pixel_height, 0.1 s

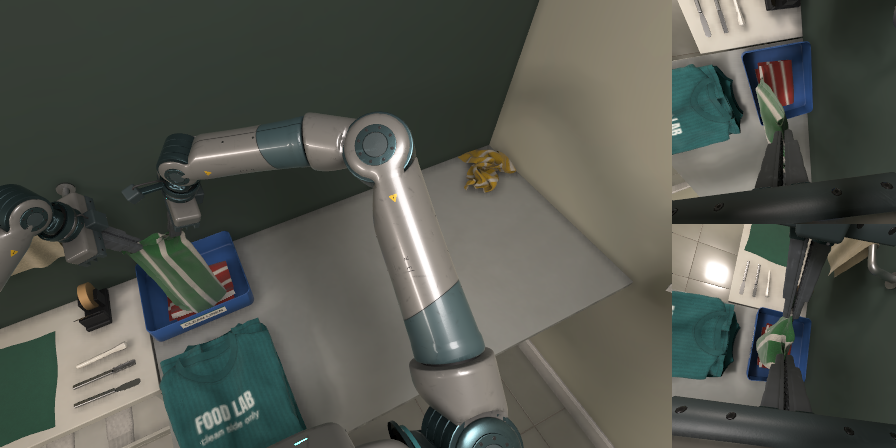R -384 705 535, -41 91 11, -40 -29 87, 3. L -468 711 500, 20 91 37, -40 -27 88, 4. Base. Camera 1119, -3 79 61, 100 4 0

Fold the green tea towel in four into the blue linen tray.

R174229414500500500497 L133244407500500500496 B500500500
